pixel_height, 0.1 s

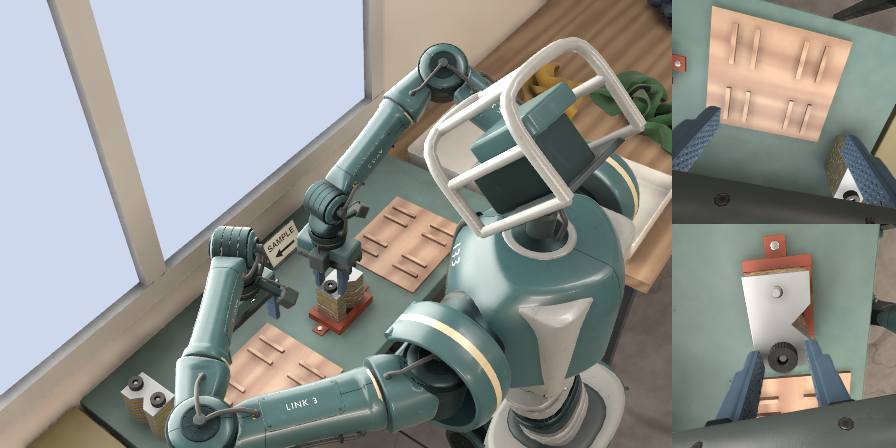R -56 1116 976, -1 100 0, 86 0 -51, 38. L -188 1043 805, -1 100 -1, -61 -1 -79, 110. Base. Camera 1220, -3 70 71, 100 4 0

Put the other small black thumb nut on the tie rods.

R330274117501489500500 L249333177
